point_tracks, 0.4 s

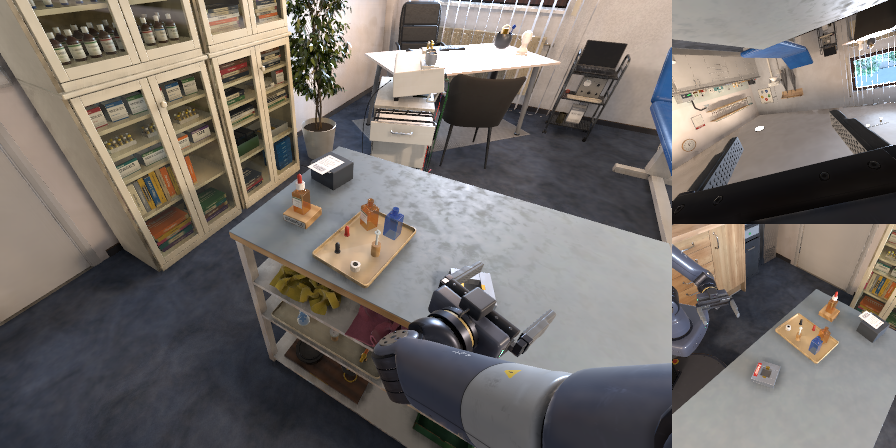R 272 107 499, 83 -31 46, -56 -50 66, 110. Base. Camera 666, 0 -75 -66
0: (458.1, 326.2, 0.444)
1: (548.8, 320.0, 0.456)
2: (472.7, 266.4, 0.542)
base: (0.000, 0.000, 0.000)

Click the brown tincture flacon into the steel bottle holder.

0: (458.0, 325.8, 0.444)
1: (548.5, 319.7, 0.457)
2: (472.5, 266.2, 0.542)
base: (0.064, 0.067, -0.007)
